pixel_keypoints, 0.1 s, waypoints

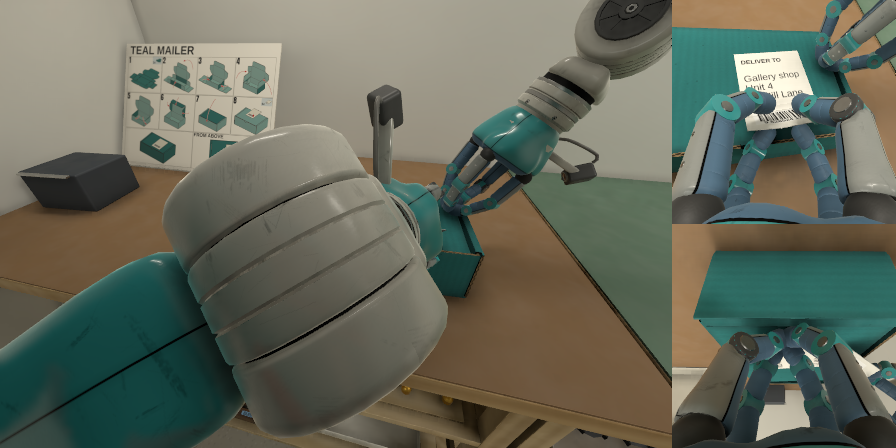R 158 -27 350, -46 68 57, -74 6 -67, 0, tips 0 -4 123, 6 0 123, 0 5 122, -6 0 124. L 72 -2 285, 38 -8 92, 67 -66 -34, 23, tips 0 17 123, 18 0 123, 0 -19 123, -18 0 123. Base. Head 13 34. Camera 258, 0 -83 -56

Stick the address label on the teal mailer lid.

R691360512617475508611476508t500526479i466500468m500467469r536500466 L543515505579480508556512498t500495500i495500500m500505500r505500500 B500500500 E501499
